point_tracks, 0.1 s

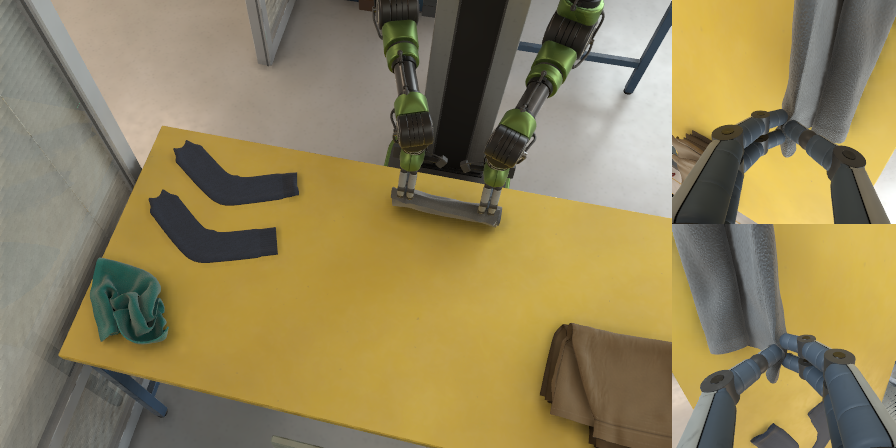R 177 -79 1622, -6 77 63, -23 61 -76, 0, tips 0 -11 145, 12 4 147, -12 4 146. L 372 -40 1594, -6 77 63, 23 -61 76, 0, tips 0 9 145, 12 -5 147, -12 -5 146. Base. Camera 2328, -3 -47 -88
0: (411.7, 151.6, 1.546)
1: (405.6, 189.5, 1.629)
2: (404.5, 194.0, 1.614)
3: (0.000, -0.011, 0.145)
4: (0.012, 0.004, 0.147)
5: (-0.012, 0.004, 0.146)
10: (495.8, 166.8, 1.518)
11: (485.3, 204.5, 1.602)
12: (484.9, 209.2, 1.586)
13: (0.000, 0.009, 0.145)
14: (0.012, -0.005, 0.147)
15: (-0.012, -0.005, 0.146)
base: (0.000, 0.000, 0.000)

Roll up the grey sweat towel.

0: (413.2, 140.3, 1.527)
1: (406.0, 183.0, 1.598)
2: (405.0, 186.6, 1.581)
3: (0.000, 0.010, 0.134)
4: (0.012, -0.013, 0.138)
5: (-0.012, -0.011, 0.139)
10: (499.0, 155.8, 1.499)
11: (487.9, 198.6, 1.570)
12: (487.8, 202.4, 1.553)
13: (0.000, -0.011, 0.134)
14: (0.012, 0.012, 0.138)
15: (-0.012, 0.010, 0.138)
